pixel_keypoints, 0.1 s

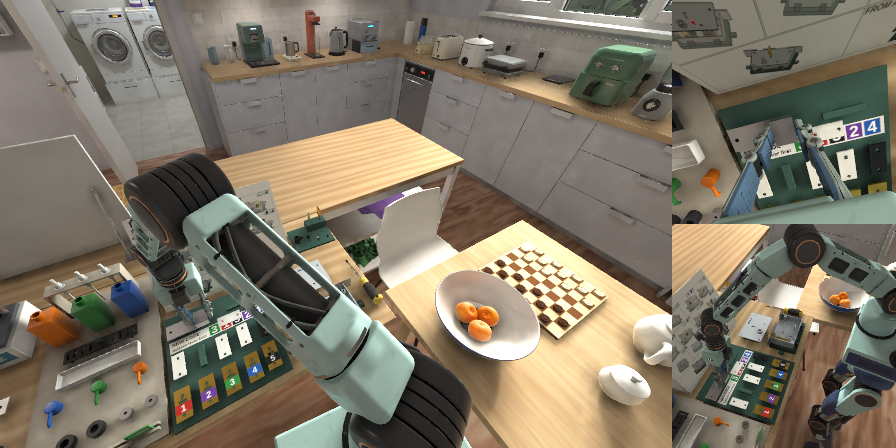R -396 262 778, 0 73 68, 87 -33 36, 36. Base. Camera 771, 0 -73 -69

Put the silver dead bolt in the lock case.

R347596492359634501366629485
